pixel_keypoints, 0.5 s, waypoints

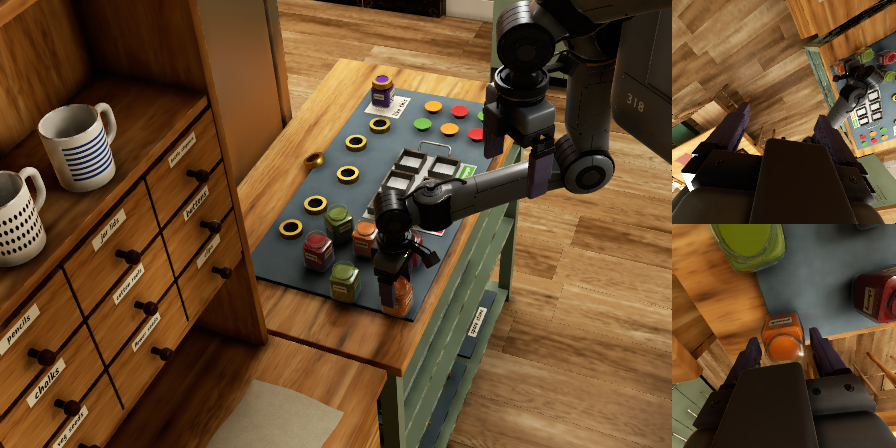R 125 133 1715, 8 74 67, 47 -62 63, 70. L 252 -79 1172, 8 74 67, -43 -58 69, 94. Base. Camera 1333, -8 -74 -67

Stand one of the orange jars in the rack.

R557536503553613508566583498 L682309500 B500500500
